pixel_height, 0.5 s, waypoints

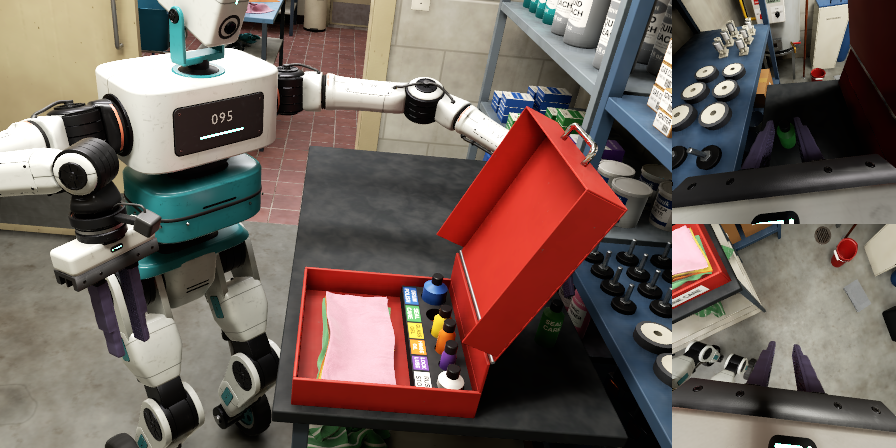R -243 603 655, 14 98 -10, -57 0 -82, 32. L 483 664 932, 7 65 -75, -100 0 -9, 36. Base. Camera 780, 4 51 86, 100 -9 0

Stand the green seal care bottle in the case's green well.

R127338177 L558301101500500500500 B500500500
